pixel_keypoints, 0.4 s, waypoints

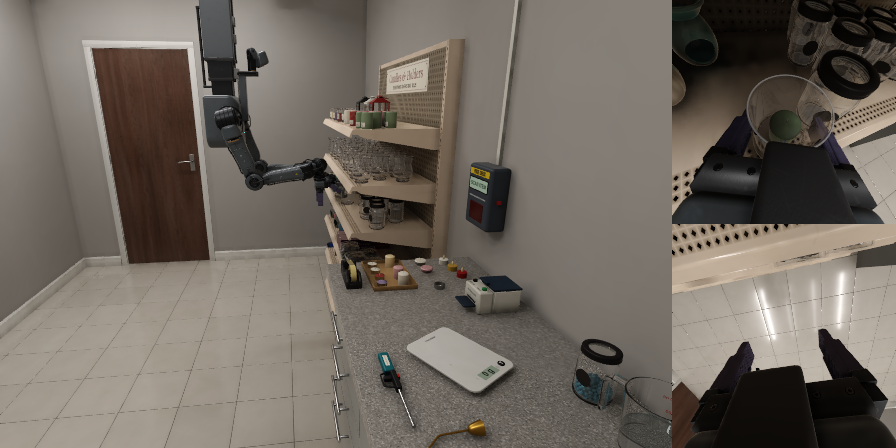R -92 -127 2196, 0 95 30, 13 30 -95, 94. L 36 -219 2474, 80 58 -14, -36 28 -89, 79. Base. Camera 598, 0 -95 -30

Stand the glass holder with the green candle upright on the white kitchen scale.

R483434500 L469421498481439502486435495
